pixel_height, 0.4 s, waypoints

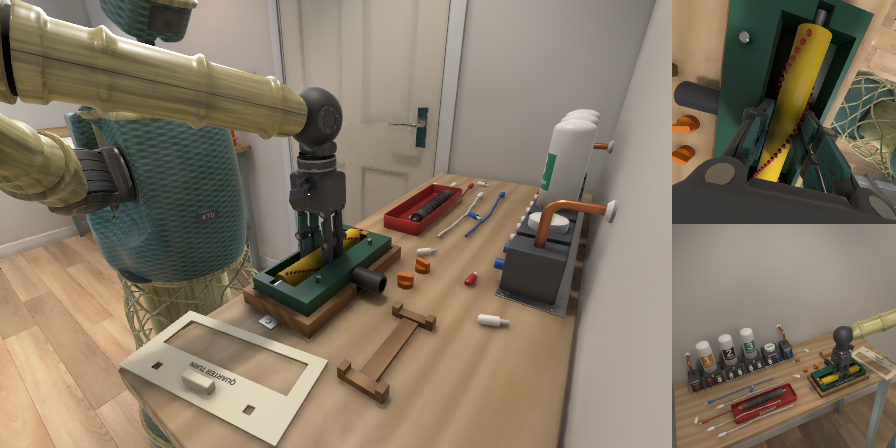R -35 283 513, 0 100 0, -80 0 60, 36. Camera 335, -1 41 91, 100 3 0

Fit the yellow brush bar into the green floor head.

R320251051500500500490
